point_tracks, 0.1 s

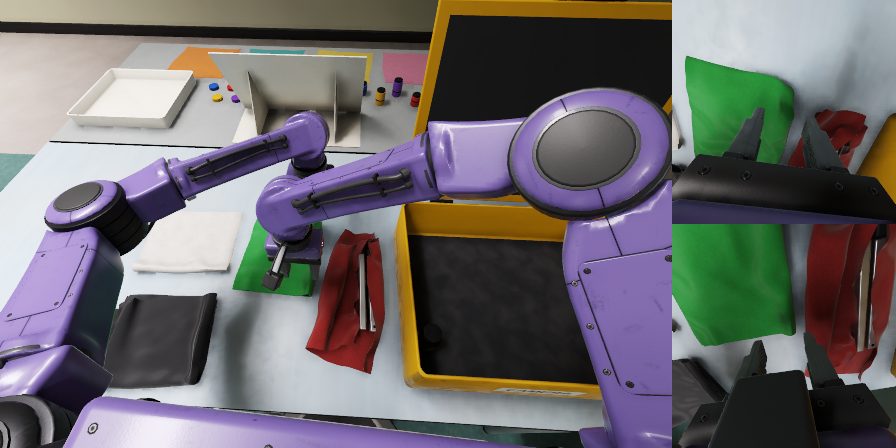R -71 95 608, 1 59 81, 100 7 -7, 49. L -52 -37 702, 0 58 82, 100 7 -6, 48. Base. Head 6 54. Camera 642, 0 -58 -81
0: (292.8, 237.2, 0.511)
1: (283.6, 268.0, 0.610)
2: (316.9, 270.8, 0.606)
10: (309.1, 170.3, 0.604)
11: (327.3, 208.2, 0.700)
12: (298.6, 206.1, 0.703)
base: (0.000, 0.000, 0.000)
head: (0.100, 0.950)

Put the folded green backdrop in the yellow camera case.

0: (292.2, 236.4, 0.513)
1: (283.2, 266.9, 0.613)
2: (316.4, 269.6, 0.609)
10: (308.2, 170.2, 0.605)
11: (326.4, 208.0, 0.701)
12: (297.7, 206.0, 0.704)
